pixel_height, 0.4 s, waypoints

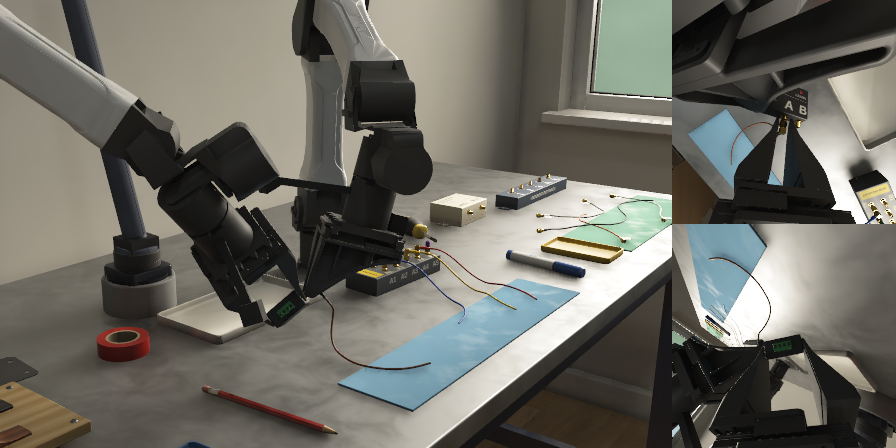R -60 347 892, 42 73 54, -78 59 -20, 45. L -30 339 934, -25 96 -14, -16 10 98, 13. Camera 417, 0 27 96, 100 0 0

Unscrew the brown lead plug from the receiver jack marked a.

R283305070500500500490 L311285078426561481499
